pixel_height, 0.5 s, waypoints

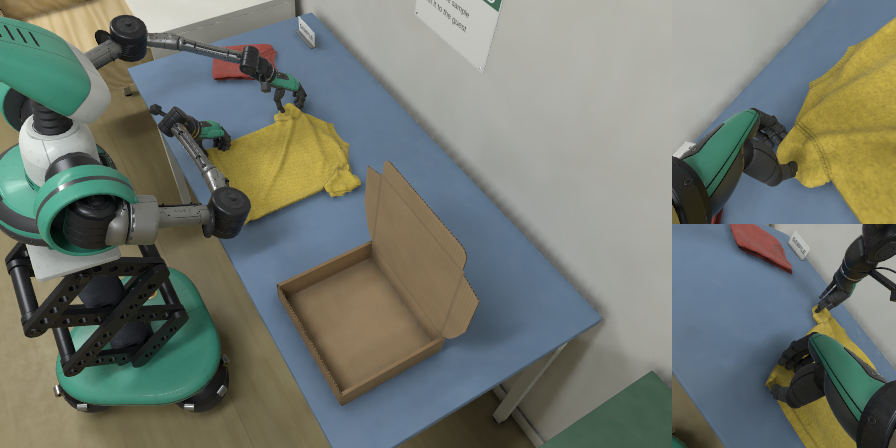R -358 1177 1171, 1 100 1, 61 -2 79, 31, tips 14 24 125, 21 70 125, 4 70 125, -13 71 122, -28 73 109. L -131 1176 1356, 2 100 0, -94 1 -34, 36, tips 15 -22 124, 21 -73 125, 4 -72 125, -12 -73 122, -28 -74 109. Base. Camera 1194, 1 80 60, 100 -1 0

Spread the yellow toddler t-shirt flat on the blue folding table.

R210149011500500500501t502500500i500500500r500500500l500500500 L289108012500500500501t500501501i500500500m500500500r500500500l500500500 B500500500
